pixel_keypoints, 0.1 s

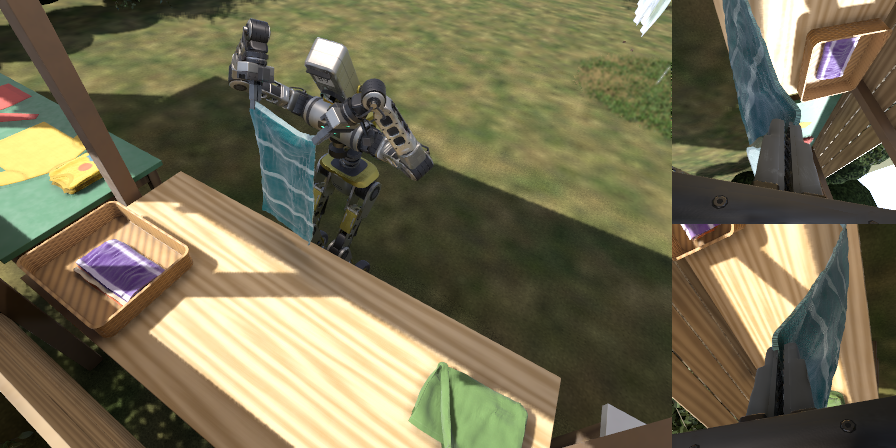R -259 -378 1076, -13 93 35, 56 -22 80, 3. L -53 -240 963, -70 38 60, -57 22 -79, 3. Base. Camera 1936, 6 -66 -75

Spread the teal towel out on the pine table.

R420261500415322497422323504 L511337500477373496484373504 B500500543
